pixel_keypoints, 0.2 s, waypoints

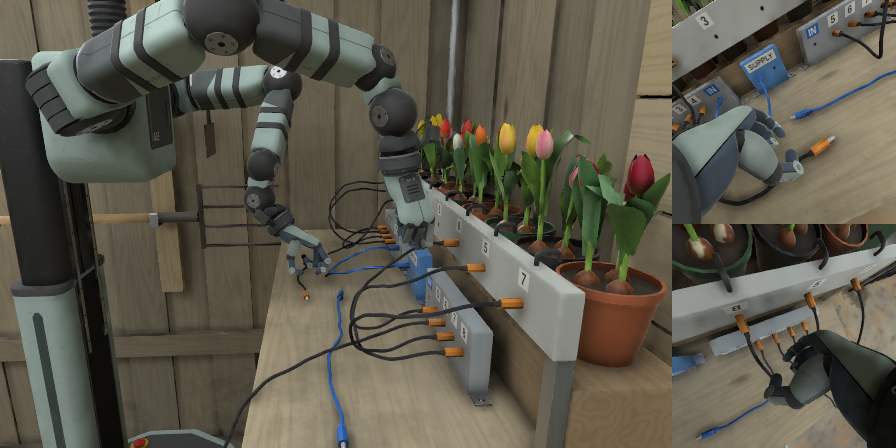R 117 21 751, -9 67 74, 40 71 -58, 12, tips 14 22 90, 14 57 91, 5 36 62, -8 34 55. L -58 112 989, 7 99 -14, -99 5 -15, 12, tips 14 -22 90, 14 -57 91, 6 -37 63, -8 -34 55. Base. Camera 1198, -1 -97 -26

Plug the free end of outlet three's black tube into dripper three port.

R584428506559507493569524497t500499500i500500500m500500500r500500500 L468499496462582494481581494t500500500i500499500m500500500r500500500
